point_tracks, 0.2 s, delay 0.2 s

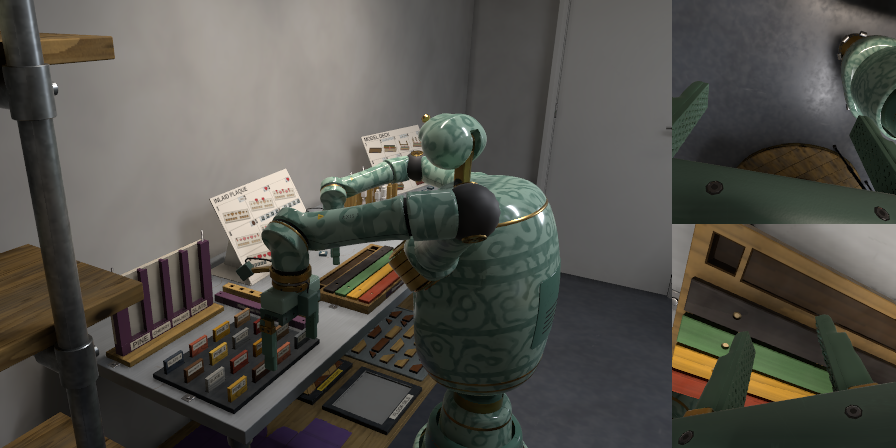R -3 102 1830, 3 94 34, -12 -33 94, 48. L -77 214 1040, -1 94 34, 53 -29 80, 110. Base. Camera 839, 0 -94 -35
0: (333.0, 219.4, 1.790)
1: (335.5, 260.5, 1.798)
2: (332.7, 252.0, 1.862)
10: (289.9, 283.4, 0.999)
11: (311.8, 329.4, 1.092)
12: (268.2, 363.1, 0.988)
base: (0.000, 0.000, 0.000)

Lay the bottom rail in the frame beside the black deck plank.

0: (312.4, 229.1, 1.718)
1: (310.6, 271.8, 1.728)
2: (315.5, 262.4, 1.791)
10: (290.0, 283.4, 0.998)
11: (311.9, 329.4, 1.092)
12: (268.3, 363.2, 0.988)
